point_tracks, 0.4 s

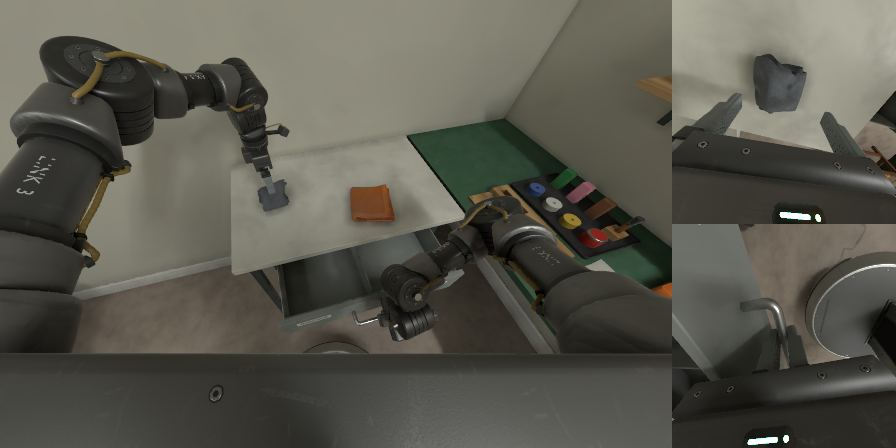R 153 279 683, -6 36 93, 26 91 -34, 12. L -219 -151 719, 0 57 82, 35 77 -54, 110. Base. Head 0 55. Camera 1422, 0 -57 -82
0: (397.8, 315.3, 0.571)
1: (383.5, 309.1, 0.688)
2: (387.0, 320.0, 0.677)
10: (255.9, 143.9, 0.621)
11: (270.8, 190.0, 0.684)
12: (263.2, 163.5, 0.754)
base: (0.000, 0.000, 0.000)
head: (0.001, 0.959)

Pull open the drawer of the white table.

0: (405.8, 335.7, 0.544)
1: (392.3, 335.3, 0.652)
2: (394.9, 342.8, 0.642)
10: (255.9, 144.0, 0.619)
11: (270.8, 190.3, 0.683)
12: (263.1, 163.6, 0.752)
